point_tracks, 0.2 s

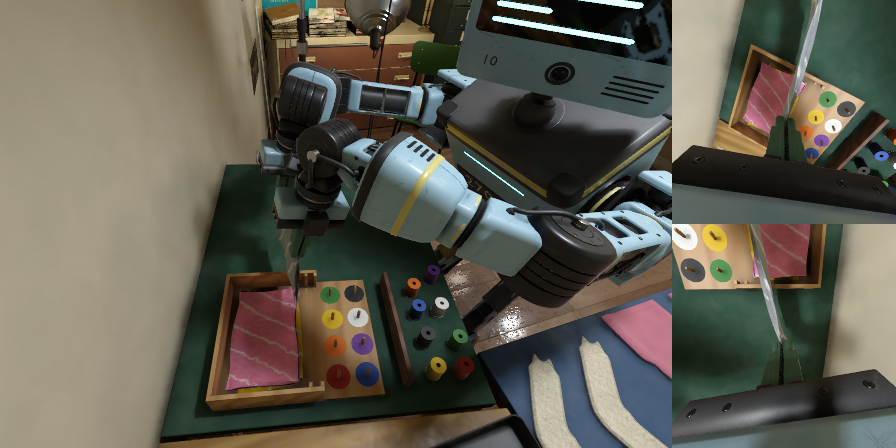R -113 -54 669, -28 72 63, -91 2 -42, 2. L -69 46 572, -29 73 62, 91 0 42, 2. Base. Camera 643, 6 -71 -70
0: (292.0, 146.9, 0.594)
1: (286.2, 197.1, 0.674)
2: (275.7, 196.9, 0.665)
10: (313.2, 196.1, 0.497)
11: (302.6, 248.3, 0.576)
12: (290.5, 248.7, 0.567)
base: (0.000, 0.000, 0.000)

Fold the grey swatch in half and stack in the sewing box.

0: (292.0, 146.8, 0.594)
1: (286.7, 197.1, 0.674)
2: (275.2, 196.9, 0.664)
10: (313.2, 196.0, 0.497)
11: (303.2, 248.2, 0.577)
12: (289.8, 248.6, 0.566)
